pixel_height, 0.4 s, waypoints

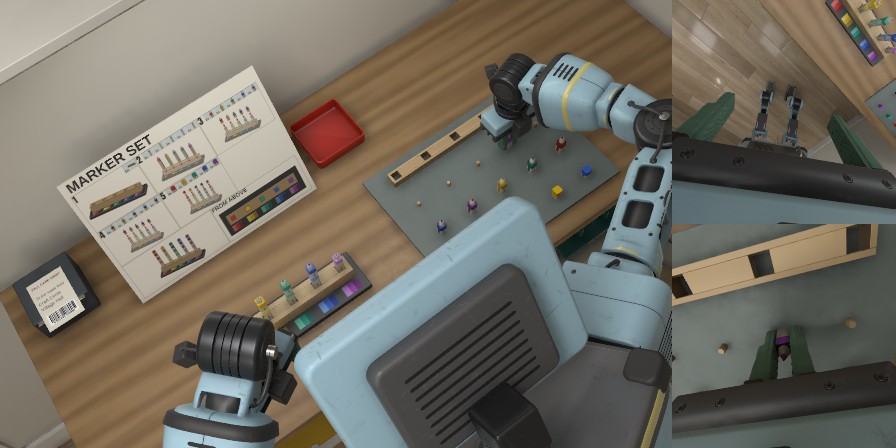R 163 1457 928, -1 100 1, 83 0 56, 15. L -221 1058 301, 0 100 0, 44 0 90, 110. Base. Camera 1481, -11 88 46, 99 13 0

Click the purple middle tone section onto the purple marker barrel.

R503136055500500500485 L273396423500500500500 B500500500
